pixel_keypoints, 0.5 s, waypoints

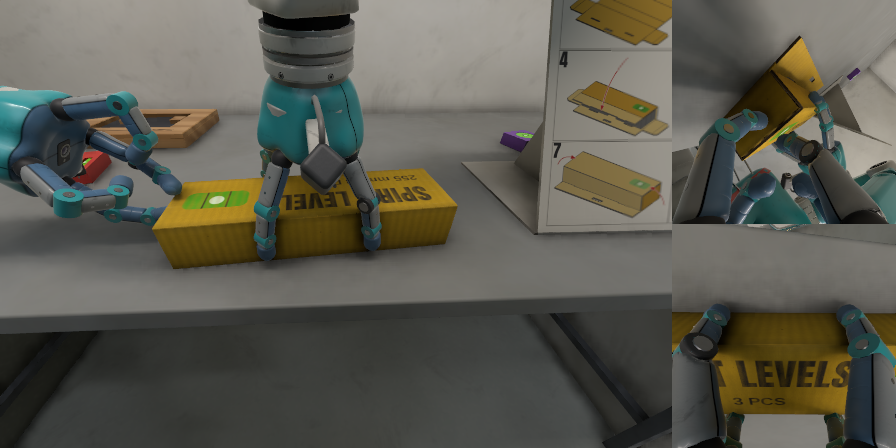R -21 -17 273, -2 69 73, -80 -45 40, 121, tips 0 -69 124, 68 0 124, 0 66 125, -65 0 125. L -157 -35 243, 87 33 38, -13 -58 80, 6, tips 0 0 123, 29 0 126, 0 -20 91, -19 0 91. Base. Head -21 36. Camera 179, 0 -80 -59

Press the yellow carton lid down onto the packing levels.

R473299510529520525437443498t500518504i473500504m500475504r525500504 L099287383274414446253437424t500500500i496500499m500500500r500500500 B500500500
